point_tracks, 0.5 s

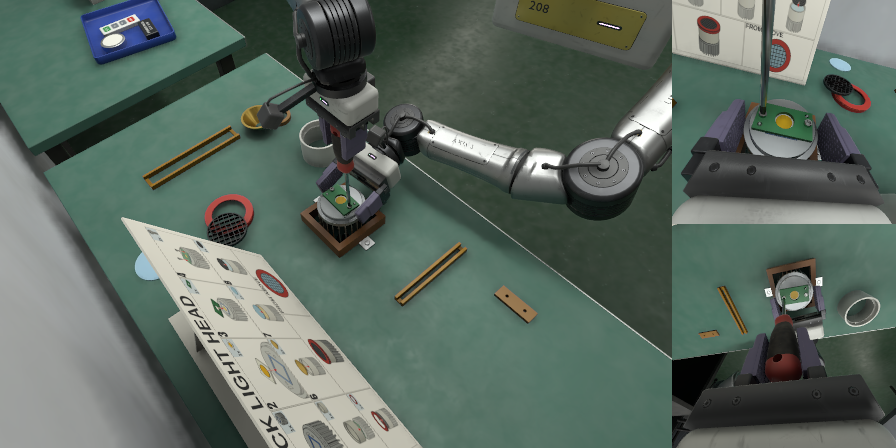R 12 -123 667, 7 57 82, -63 -61 47, 32. L 13 -45 820, -67 73 -14, -70 -56 45, 87. Base. Camera 1537, -7 -57 -82
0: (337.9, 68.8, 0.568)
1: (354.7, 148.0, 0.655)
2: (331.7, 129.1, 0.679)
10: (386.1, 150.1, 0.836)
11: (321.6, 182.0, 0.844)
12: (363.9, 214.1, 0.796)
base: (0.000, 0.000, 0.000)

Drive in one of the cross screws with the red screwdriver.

0: (338.2, 71.9, 0.571)
1: (340.5, 145.1, 0.665)
2: (345.7, 135.7, 0.675)
10: (386.1, 150.1, 0.836)
11: (323.4, 183.4, 0.842)
12: (361.8, 212.5, 0.798)
